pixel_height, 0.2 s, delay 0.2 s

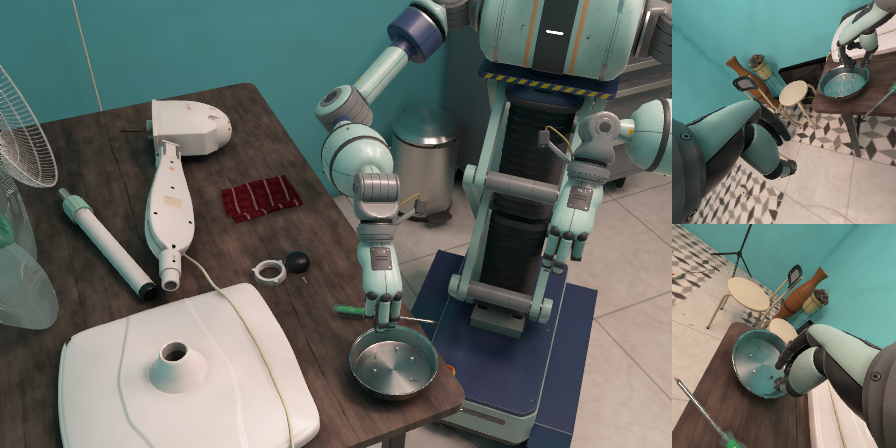R 73 891 821, -9 99 -6, 13 -5 -99, 12, tips 15 33 124, 24 60 126, 6 60 125, -10 41 66. L 365 805 879, 0 100 1, 37 0 93, 31, tips 15 -23 124, 24 -70 125, 7 -70 125, -10 -40 66. Camera 982, 0 64 77, 100 0 0

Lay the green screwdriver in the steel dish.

R376308096501507500514t500491500i500509500m500509501r500500499 L555256177500500500501t500500500i500500500m500500500r500500500
